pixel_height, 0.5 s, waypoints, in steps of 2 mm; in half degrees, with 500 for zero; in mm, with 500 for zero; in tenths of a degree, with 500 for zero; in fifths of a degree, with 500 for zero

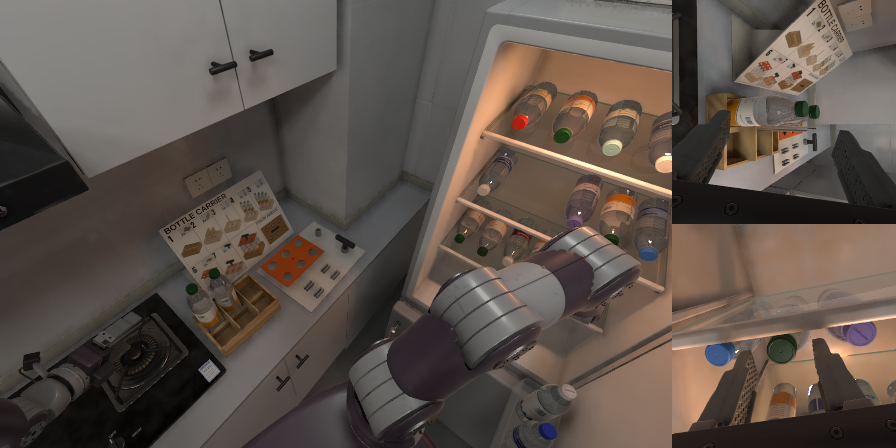R 639 554 454, 72 8 69, -70 -1 72, 52. L -489 683 303, 18 43 88, 50 -82 29, 94. Base. Head -36 46. Camera 1763, 0 72 69, 100 0 0

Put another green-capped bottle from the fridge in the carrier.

R610240604500501500500 L126332540 B500500500 E501500
